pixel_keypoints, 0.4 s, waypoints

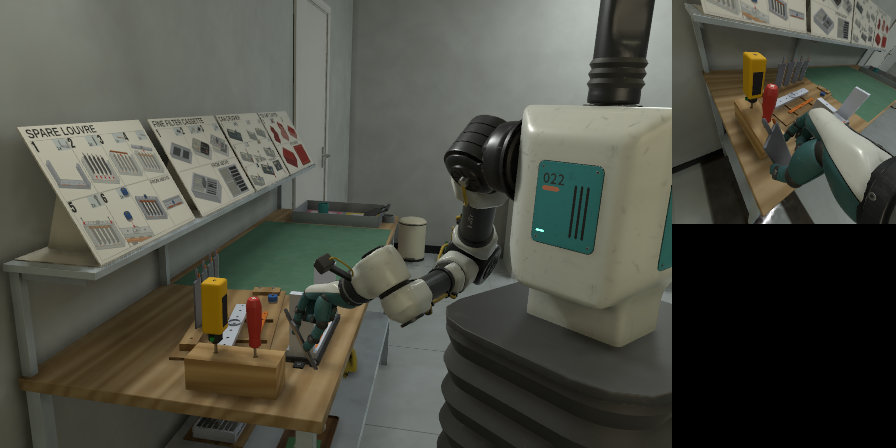R -64 210 974, -44 89 13, -45 -34 83, 26, tips 14 18 124, 14 74 125, 7 45 63, -10 43 55, -22 42 51. Base. Camera 580, 2 -97 -23

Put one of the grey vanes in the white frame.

R493582499468671506461659493t501517497i502482496m500500500r500500500l500500500 B476494366
